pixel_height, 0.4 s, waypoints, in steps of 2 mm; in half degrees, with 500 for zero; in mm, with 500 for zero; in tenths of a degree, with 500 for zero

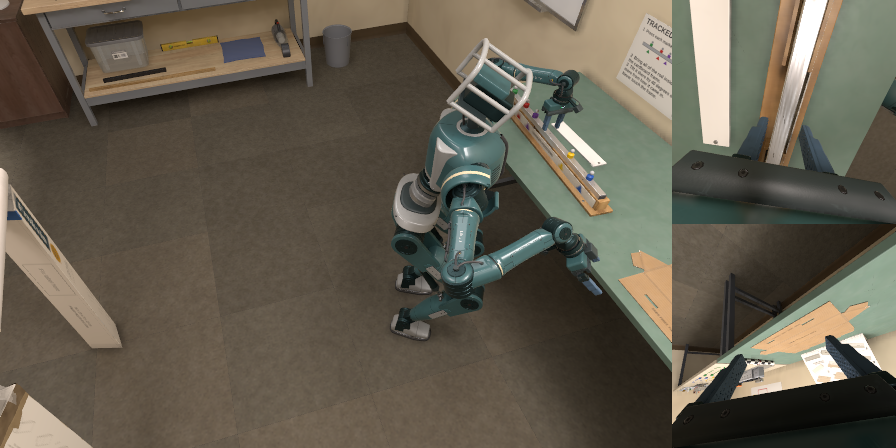R 718 1126 802, 68 70 -22, 30 0 95, 110. L 844 1184 1580, 1 100 0, -97 0 -23, 44. Base. Camera 2086, -2 74 67, 100 3 0

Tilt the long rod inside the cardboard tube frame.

R595273480 L547133431500500500500 B500500500
